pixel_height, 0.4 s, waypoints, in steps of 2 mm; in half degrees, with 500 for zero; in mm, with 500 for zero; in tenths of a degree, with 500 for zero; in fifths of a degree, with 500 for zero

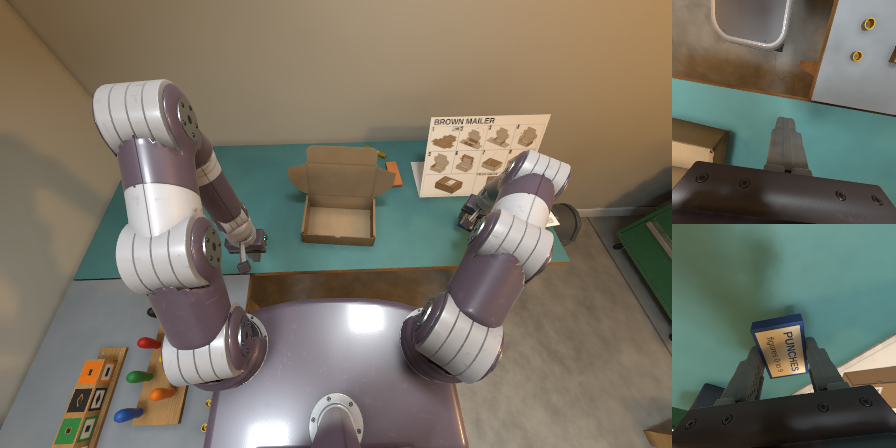R 481 808 493, 13 97 20, -83 0 56, 51. L -234 711 305, 0 100 0, -100 0 -3, 0. Base. Head -2 60. Camera 1624, 0 86 50, 100 0 0

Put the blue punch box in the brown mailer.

R456209437499491500492 L255255456500500500500 B500500500 E500499
